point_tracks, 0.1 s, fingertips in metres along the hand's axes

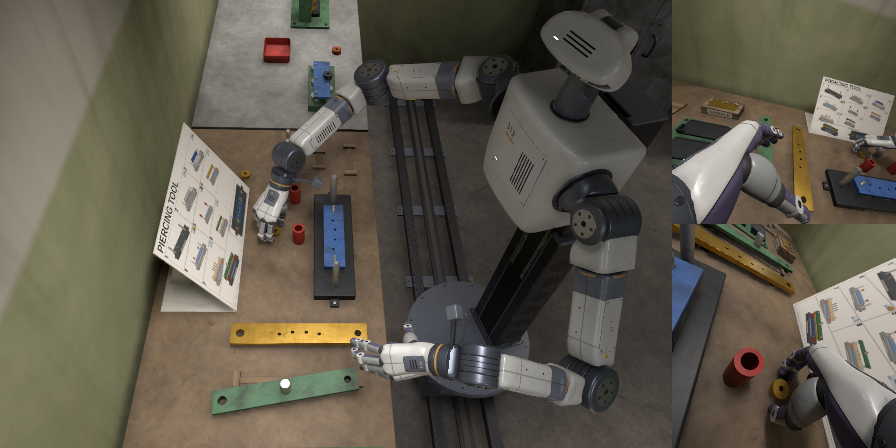R -173 17 1501, -5 61 79, -48 68 -55, 44, tips 15 18 125, 24 77 125, 6 76 126, -10 40 66, -21 39 59. L 94 229 1082, -31 -18 93, 93 -26 26, 96, tips 15 12 123, 21 -106 124, 4 -106 125, -13 -107 122, -28 -104 102. Base. Camera 1219, 4 -61 -79
0: (272.3, 202.2, 1.406)
1: (280.2, 221.5, 1.518)
2: (268.0, 236.9, 1.483)
3 thumb: (0.015, 0.018, 0.125)
4 index: (0.024, 0.077, 0.125)
5 middle: (0.006, 0.076, 0.126)
6 ring: (-0.010, 0.040, 0.066)
7 little: (-0.021, 0.039, 0.059)
10: (406.1, 359.2, 0.970)
11: (406.0, 325.6, 1.097)
12: (354.8, 343.6, 1.068)
13 thumb: (0.015, 0.012, 0.123)
14 index: (0.021, -0.106, 0.124)
15 middle: (0.004, -0.106, 0.125)
16 ring: (-0.013, -0.107, 0.122)
17 little: (-0.028, -0.104, 0.102)
base: (0.000, 0.000, 0.000)

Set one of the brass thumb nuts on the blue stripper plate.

0: (272.2, 202.1, 1.406)
1: (278.9, 223.0, 1.515)
2: (269.3, 235.2, 1.487)
3 thumb: (0.015, 0.027, 0.125)
4 index: (0.024, 0.068, 0.125)
5 middle: (0.006, 0.066, 0.126)
10: (406.2, 359.2, 0.970)
11: (406.1, 325.6, 1.097)
12: (354.9, 343.6, 1.067)
